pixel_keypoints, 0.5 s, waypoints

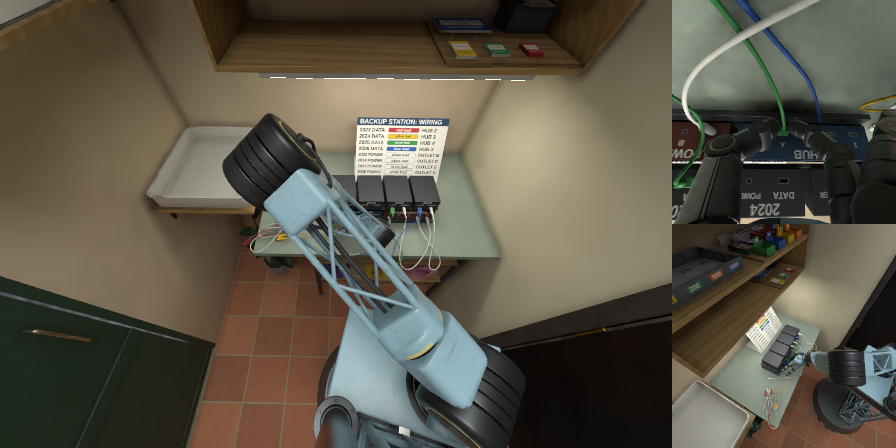R 124 -3 1026, -4 -15 99, -100 0 -4, 9, tips 0 -17 176, 30 123 159, 0 16 178, -30 124 157. Base. Camera 898, 0 -55 -83

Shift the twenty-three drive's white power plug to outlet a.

R531505502532497502522497501t500492501i500502498m500505500r500501500 B500500500
